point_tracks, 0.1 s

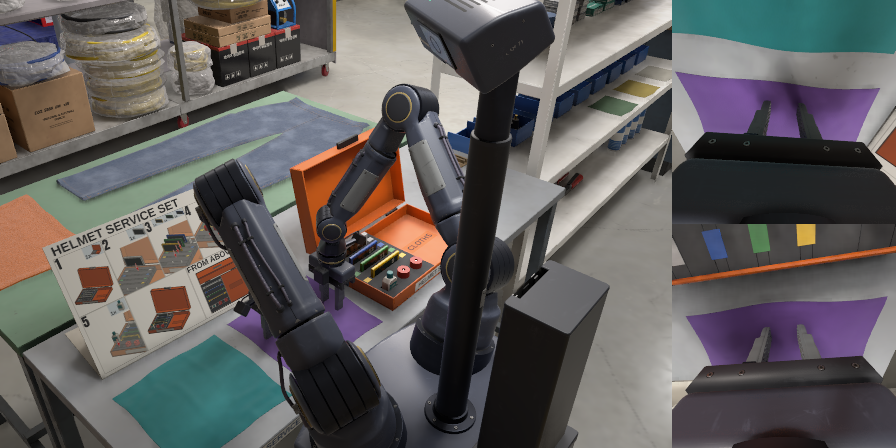R -10 186 1488, 0 84 54, 72 38 -58, 37. L -138 257 1377, 0 84 54, -72 -38 58, 37. Base. Camera 976, 0 -84 -54
0: (330.6, 259.4, 1.423)
1: (322.6, 294.0, 1.505)
2: (339.2, 304.5, 1.472)
10: (271.1, 295.8, 1.312)
11: (265.7, 331.0, 1.394)
12: (282.4, 343.3, 1.360)
base: (0.000, 0.000, 0.000)

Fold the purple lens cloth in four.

0: (330.7, 260.0, 1.424)
1: (324.3, 295.5, 1.503)
2: (338.0, 304.1, 1.475)
10: (271.0, 296.3, 1.313)
11: (267.0, 332.6, 1.391)
12: (280.9, 342.7, 1.364)
